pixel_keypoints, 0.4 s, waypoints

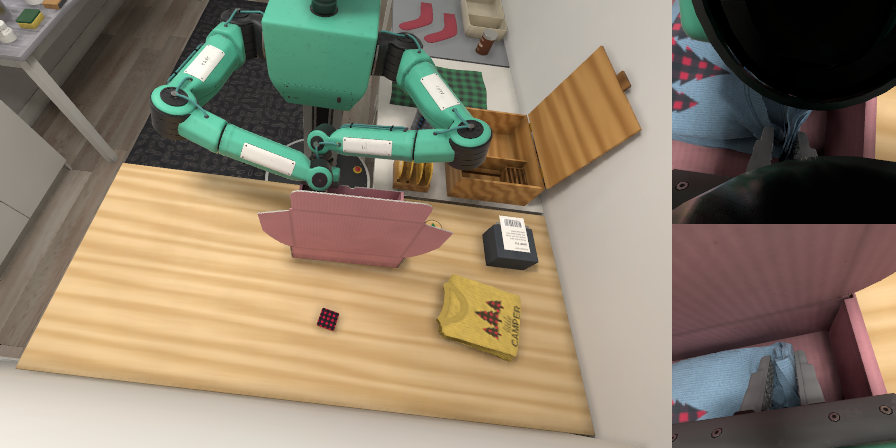R -61 54 923, -8 88 47, -99 -10 2, 22. L -54 -62 983, -9 83 56, -99 -12 2, 21. Base. Camera 888, 7 -46 -89

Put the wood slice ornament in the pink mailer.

R474463487477520488466519488 L480409489472462489485464489 B500500500
